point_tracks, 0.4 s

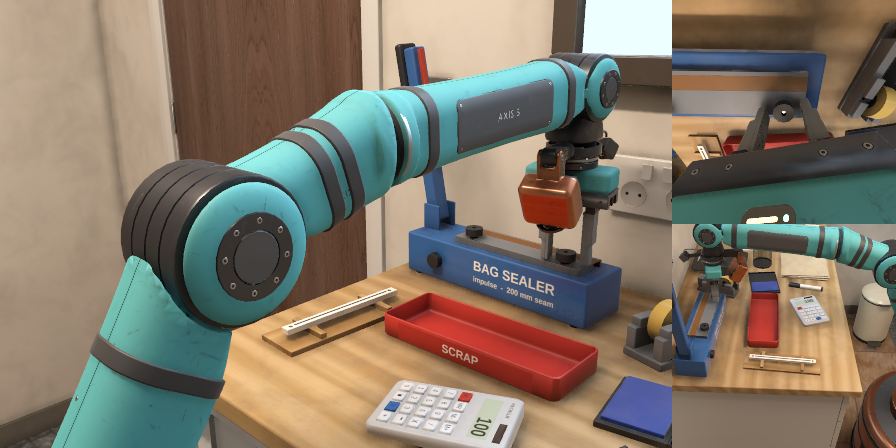R 316 39 932, 3 96 29, 80 15 -58, 43. Base. Camera 417, -4 -96 -29
0: (571.1, 165.4, 0.897)
1: (542.7, 247.2, 0.950)
2: (588.3, 255.1, 0.914)
base: (0.000, 0.000, 0.000)

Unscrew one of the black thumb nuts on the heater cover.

0: (571.6, 165.4, 0.897)
1: (558.1, 249.9, 0.938)
2: (572.9, 252.3, 0.927)
